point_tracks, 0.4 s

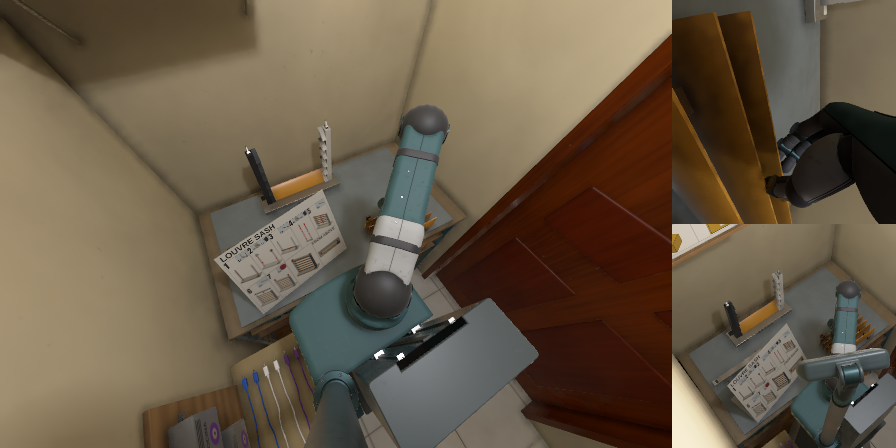R 258 -63 1014, 63 17 76, -46 -70 54, 14, tips 15 32 125, 24 61 125, 6 61 125. Base. Camera 1695, 0 -51 -86
0: (379.1, 202.8, 0.923)
1: (394.2, 211.6, 1.004)
2: (389.7, 206.7, 1.023)
3: (0.015, 0.032, 0.125)
4: (0.024, 0.061, 0.125)
5: (0.006, 0.061, 0.125)
base: (0.000, 0.000, 0.000)

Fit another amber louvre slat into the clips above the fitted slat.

0: (378.9, 203.6, 0.928)
1: (393.6, 211.9, 1.011)
2: (389.9, 207.8, 1.026)
3: (0.015, 0.038, 0.125)
4: (0.024, 0.058, 0.126)
5: (0.006, 0.056, 0.125)
